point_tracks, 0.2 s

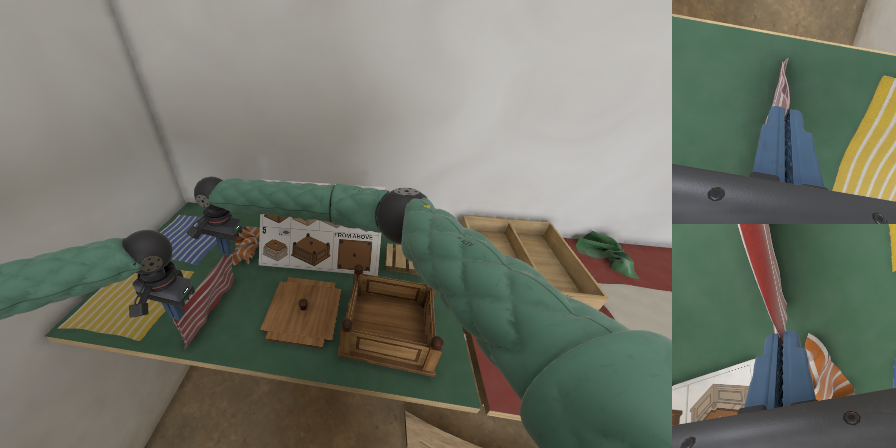R -342 83 875, -7 79 61, -97 -18 13, 2. L -392 219 691, -7 79 61, -98 -18 13, 2. Camera 723, 1 -80 -60
0: (217.7, 218.8, 0.801)
1: (228.2, 250.3, 0.873)
2: (221.6, 248.9, 0.876)
10: (160.0, 279.9, 0.618)
11: (171.3, 311.4, 0.693)
12: (179.4, 313.4, 0.690)

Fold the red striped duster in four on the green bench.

0: (227.5, 225.2, 0.810)
1: (233.8, 255.3, 0.883)
2: (227.4, 253.5, 0.885)
10: (172.8, 287.3, 0.626)
11: (178.7, 316.4, 0.701)
12: (186.7, 318.7, 0.699)
